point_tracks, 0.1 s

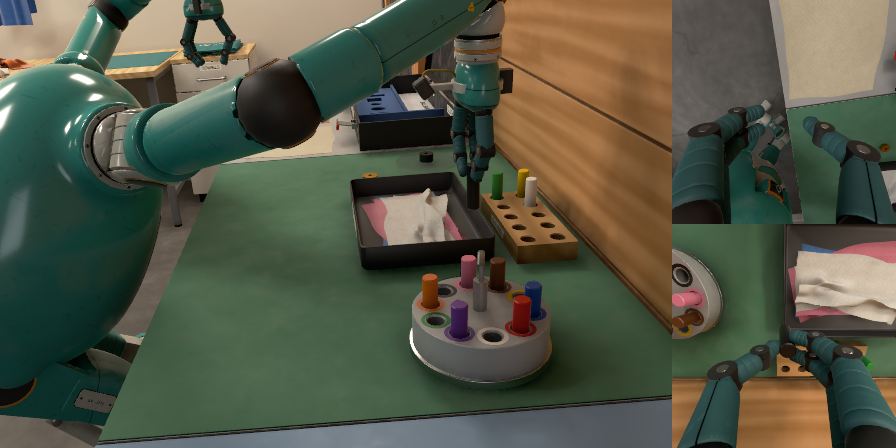R 192 -78 848, 7 91 42, -10 -41 91, 7, tips 0 -12 145, 12 14 146, -12 12 146. L -288 -382 1417, 7 91 41, 98 0 -18, 42, tips 0 30 146, 12 -29 147, -12 -29 146. Base. Camera 433, -7 -91 -40
0: (476.1, 79.9, 0.798)
1: (476.7, 170.2, 0.836)
2: (470.6, 163.7, 0.860)
3: (0.000, -0.012, 0.145)
4: (0.012, 0.014, 0.146)
5: (-0.012, 0.012, 0.146)
10: (201.7, 2.7, 1.368)
11: (223.0, 56.9, 1.411)
12: (197.6, 58.2, 1.423)
13: (0.000, 0.030, 0.146)
14: (0.012, -0.029, 0.147)
15: (-0.012, -0.029, 0.146)
base: (0.000, 0.000, 0.000)

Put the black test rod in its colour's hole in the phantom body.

0: (462.9, 83.4, 0.769)
1: (463.1, 175.6, 0.811)
2: (458.6, 170.5, 0.829)
3: (0.000, 0.000, 0.140)
4: (0.012, 0.005, 0.143)
5: (-0.012, 0.003, 0.143)
10: (201.6, 2.7, 1.368)
11: (222.9, 56.9, 1.411)
12: (197.5, 58.2, 1.423)
